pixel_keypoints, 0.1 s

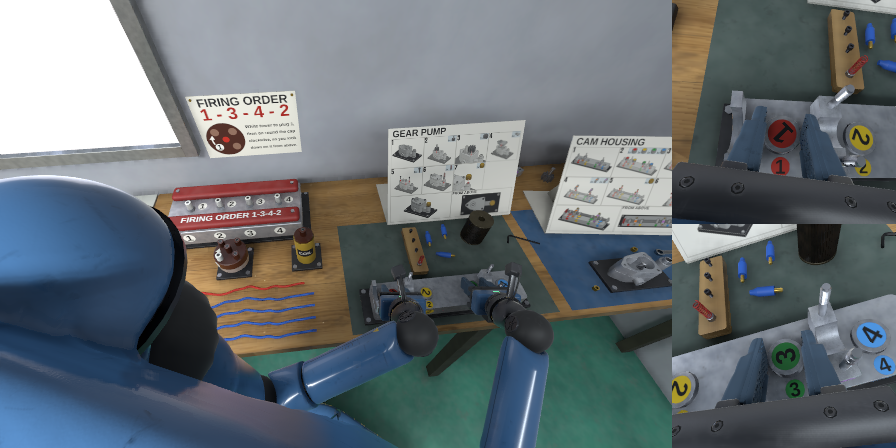R 353 154 763, 1 -19 98, 100 1 0, 36. L 144 170 750, 1 -11 99, 100 1 -1, 36. Base. Camera 768, 0 -63 -78

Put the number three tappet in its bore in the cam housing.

R659623508621590507648590506 L565629508569601506543599507 B500500500
